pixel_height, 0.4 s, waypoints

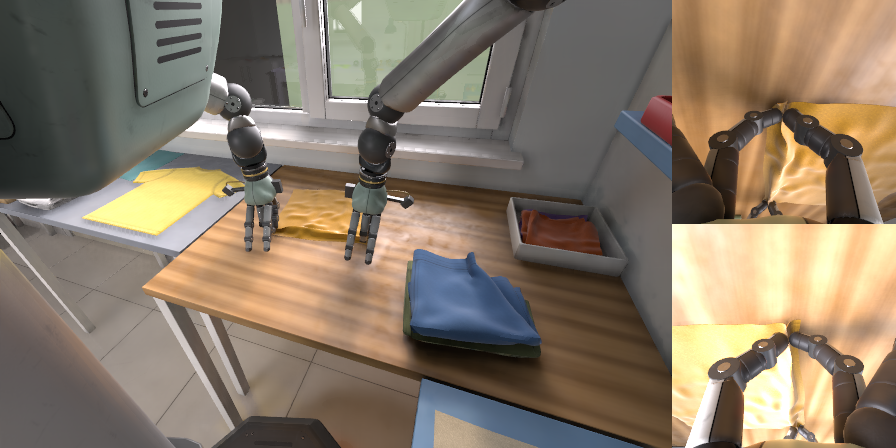R 50 462 604, -9 100 3, -24 1 -97, 0, tips 0 -5 142, 23 103 129, 0 13 145, -23 102 129. L -188 462 654, 10 99 -1, 17 0 99, 0, tips 0 8 143, 23 -103 129, 0 -9 145, -23 -103 129. Base. Camera 482, -3 58 82, 100 5 0

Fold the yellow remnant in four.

R364229036500500500500t500502499i500500500m500496500r500500500 L270221037t500495498i500501500m500509497r500501500 B500500500
